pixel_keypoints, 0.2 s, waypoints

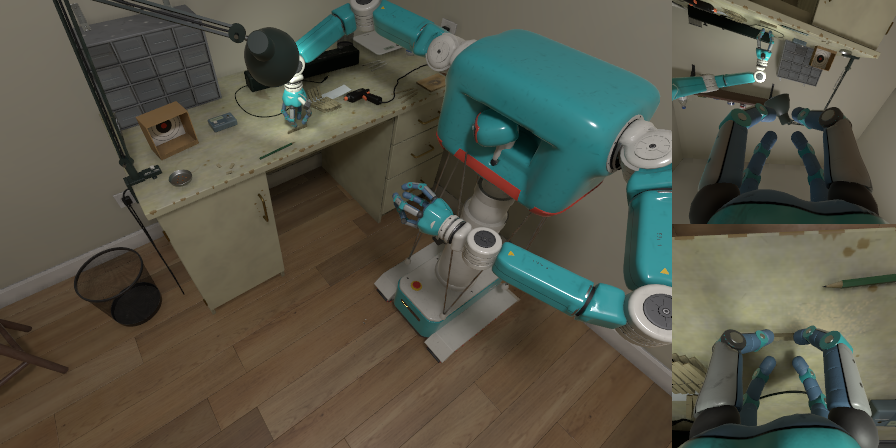R -141 -373 1283, 0 63 78, -98 -16 13, 33, tips 0 -24 123, 23 0 123, 0 23 123, -23 0 123. L 157 -65 841, -66 -54 52, -35 83 43, 28, tips 0 21 123, 20 0 123, 0 -21 123, -21 0 123. Camera 1540, 1 -64 -77

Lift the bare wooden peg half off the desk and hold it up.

R457299501469346501452343501t500501500i501500500m500501500r499500500 L606499500560472502570442498t500500500i500500500m500500500r500500500
